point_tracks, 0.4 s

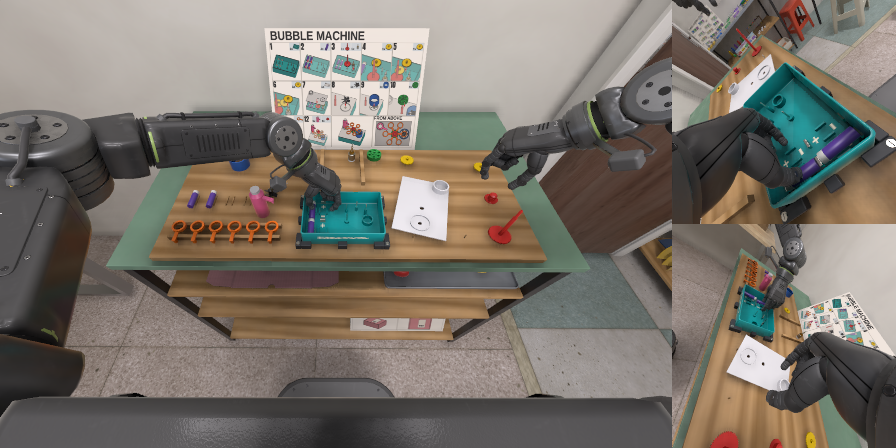R 291 -79 466, 0 58 82, -86 -42 30, 20, tips 12 17 104, 12 62 105, 6 37 62, -8 34 56, -18 33 50. L -31 -40 612, -14 57 81, -99 -9 -11, 22, tips 13 -15 104, 13 -62 105, 5 -37 62, -8 -33 55, -18 -33 50. Base. Head 0 54. Camera 521, 0 -58 -82
0: (542.1, 117.0, 0.368)
1: (510.5, 182.5, 0.460)
2: (486.9, 174.2, 0.472)
3: (0.012, 0.017, 0.104)
4: (0.012, 0.062, 0.105)
5: (0.006, 0.037, 0.062)
6: (-0.008, 0.034, 0.056)
7: (-0.018, 0.033, 0.050)
10: (327.7, 167.5, 0.515)
11: (312.8, 205.0, 0.610)
12: (330.5, 206.6, 0.615)
13: (0.013, -0.015, 0.104)
14: (0.013, -0.062, 0.105)
15: (0.005, -0.037, 0.062)
16: (-0.008, -0.033, 0.055)
17: (-0.018, -0.033, 0.050)
base: (0.000, 0.000, 0.000)
head: (0.002, 0.951)

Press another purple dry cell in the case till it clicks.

0: (542.8, 116.8, 0.367)
1: (510.9, 182.5, 0.459)
2: (487.4, 174.2, 0.471)
3: (0.012, 0.016, 0.104)
5: (0.006, 0.037, 0.063)
6: (-0.009, 0.034, 0.056)
10: (326.8, 182.3, 0.481)
11: (311.7, 219.6, 0.576)
12: (329.9, 221.1, 0.580)
13: (0.012, -0.016, 0.104)
17: (-0.017, -0.033, 0.049)
